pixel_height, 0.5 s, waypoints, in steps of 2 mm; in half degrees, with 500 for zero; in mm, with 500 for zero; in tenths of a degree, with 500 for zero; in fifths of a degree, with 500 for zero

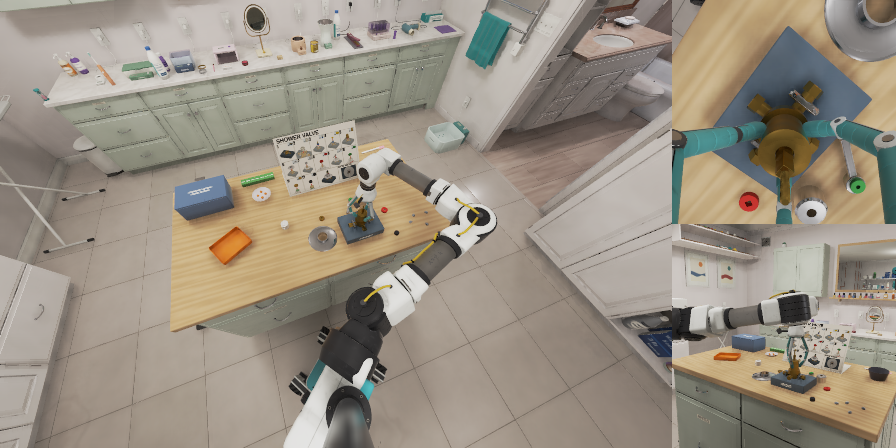R 117 851 569, -1 100 0, -48 0 88, 38, tips 0 -26 199, 23 13 199, -21 13 199. Base. Head -59 58. Camera 1838, 0 85 52, 100 0 0

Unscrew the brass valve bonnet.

R361214494500563500504t500497500i502501500m498501500 B500500500
